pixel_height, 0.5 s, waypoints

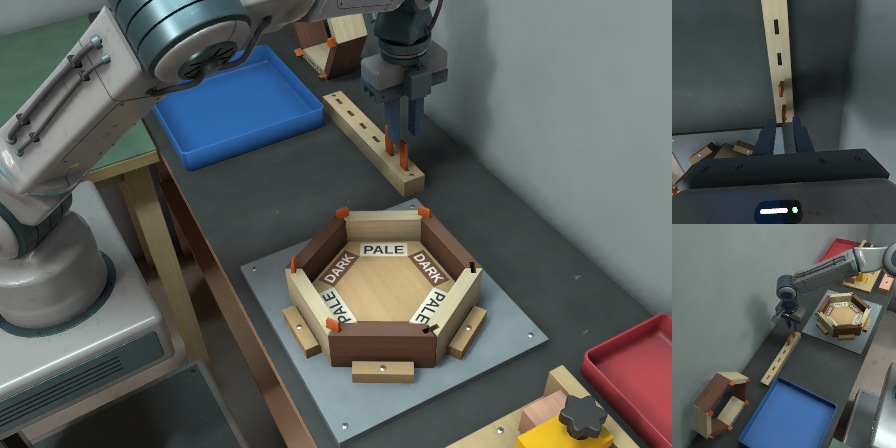R 62 565 806, 0 100 0, 89 0 45, 24. Camera 654, -4 68 73, 100 7 0

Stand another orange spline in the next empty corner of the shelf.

R403140068500499500500
